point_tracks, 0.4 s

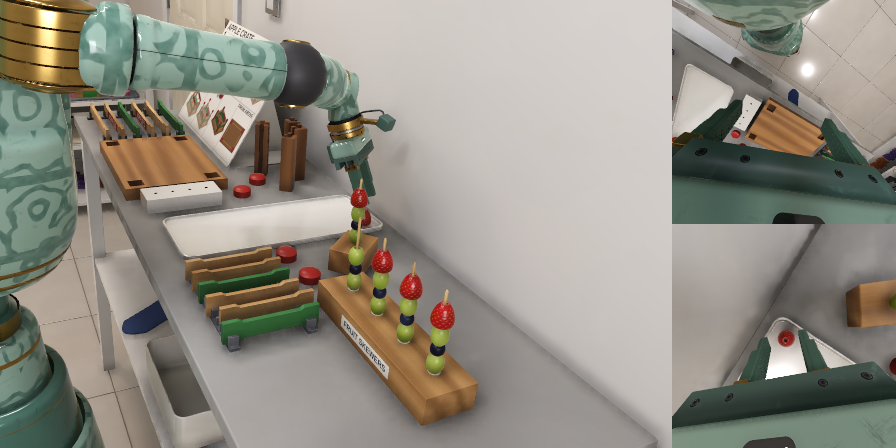R 58 -56 1237, 28 91 31, -29 39 -87, 40. L -477 -291 1128, -8 90 43, -74 -35 58, 110. Base. Camera 548, 8 -90 -43
0: (348.2, 134.6, 1.200)
1: (368.9, 188.5, 1.263)
2: (361.1, 199.3, 1.211)
10: (56.9, -14.1, 1.076)
11: (46.6, 50.9, 1.166)
12: (82.9, 65.5, 1.091)
base: (0.000, 0.000, 0.000)

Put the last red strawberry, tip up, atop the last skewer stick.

0: (347.8, 137.6, 1.202)
1: (368.5, 191.1, 1.266)
2: (360.7, 202.1, 1.213)
10: (56.8, -14.1, 1.076)
11: (46.5, 50.9, 1.166)
12: (82.8, 65.5, 1.090)
